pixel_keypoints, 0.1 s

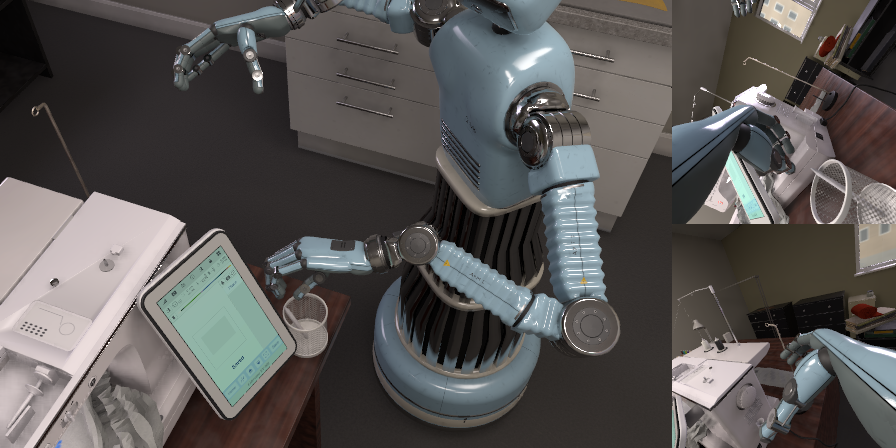R -196 -237 1194, -7 99 -8, -100 -7 6, 108, tips 16 23 126, 25 155 127, 7 155 127, -11 156 122, -28 156 103. L -79 113 1242, -38 81 44, 92 38 10, 14, tips 16 -74 126, 25 -104 127, 7 -104 127, -11 -105 122, -28 -107 106. Camera 1947, 0 -64 -77

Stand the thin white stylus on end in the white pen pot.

R389185500 L474491506464582506434565505t501512502i500483500m500482500r500485500l501485500
